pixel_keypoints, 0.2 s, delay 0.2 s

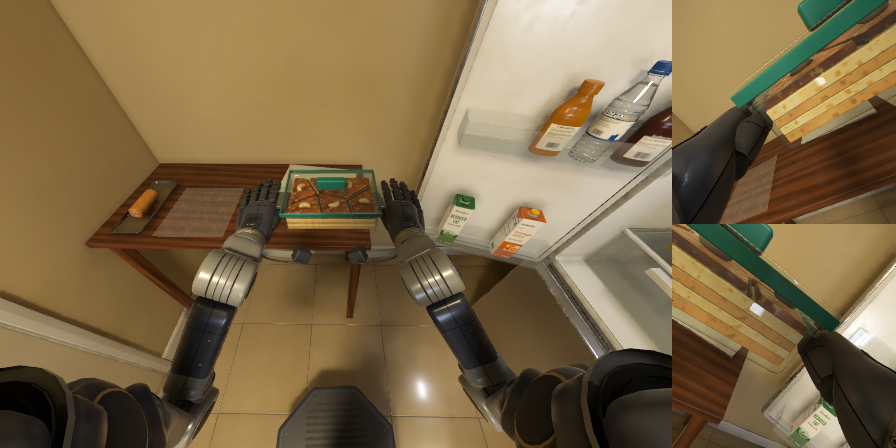R 121 2 545, -2 19 98, 5 -98 19, 27, tips 48 106 74, 27 144 96, 4 153 102, -18 145 97, -39 121 88. L -143 3 543, 2 19 98, 7 98 -19, 27, tips 50 -106 74, 26 -143 97, 5 -153 102, -18 -145 98, -40 -123 85. Base. Head -1 48. Camera 811, 0 -67 -75

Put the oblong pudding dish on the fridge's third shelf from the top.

R557484491545519490544482496t534485495i500500499m500500500r500500500l499502497 L429484491445520491445481496t532515494i500500500m500500500r500500500 B500500500
